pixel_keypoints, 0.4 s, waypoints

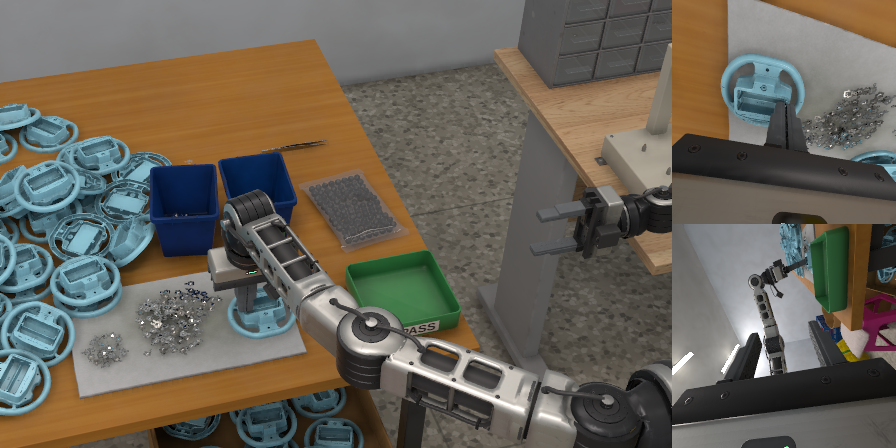R 324 13 1760, -96 17 -24, -4 74 67, 60. L -142 122 1751, -10 65 76, -95 18 -27, 1. Camera 1304, 3 -75 -66

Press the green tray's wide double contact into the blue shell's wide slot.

R772492500708483500700539500 L417553498404619500415616500
